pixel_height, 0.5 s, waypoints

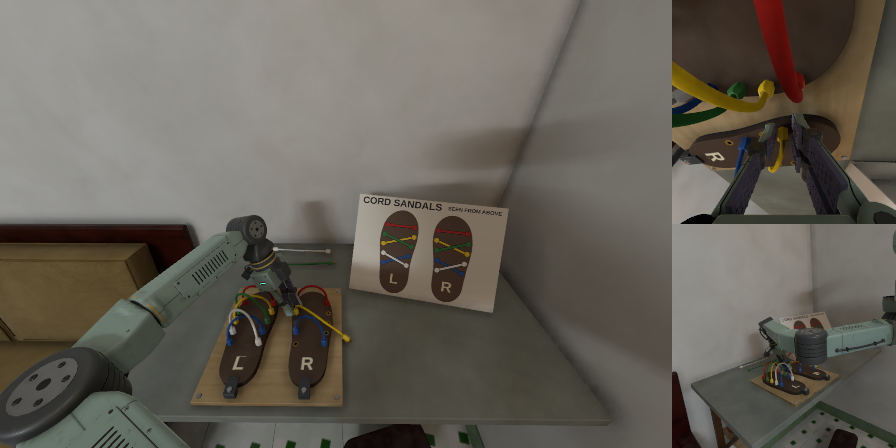R -124 557 452, 34 93 -12, 24 3 97, 19. Base. Camera 608, 0 54 84, 100 0 0

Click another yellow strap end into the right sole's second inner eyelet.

R281294086504513500503 B500500500
